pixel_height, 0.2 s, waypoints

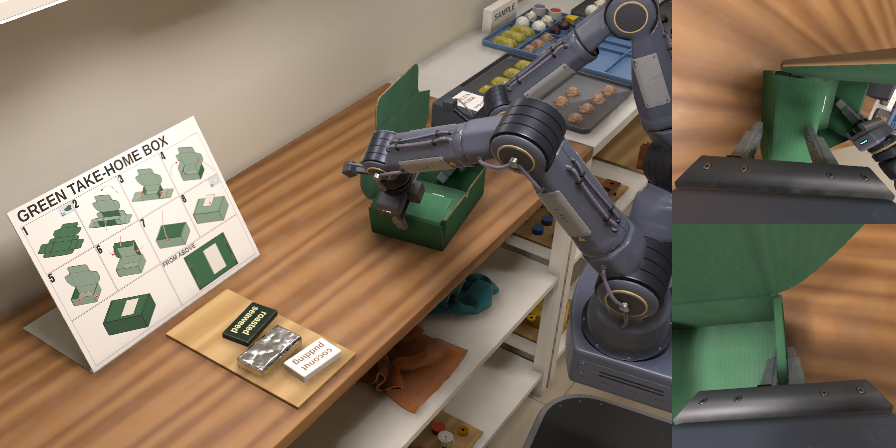R 233 1036 1718, -44 86 23, 46 -1 89, 9. L 136 983 1502, 24 83 50, 37 -56 75, 60. Base. Camera 1065, 0 56 83, 100 1 0

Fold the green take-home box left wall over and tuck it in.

R443176025499500500491 L410206077488500512499 B500500500
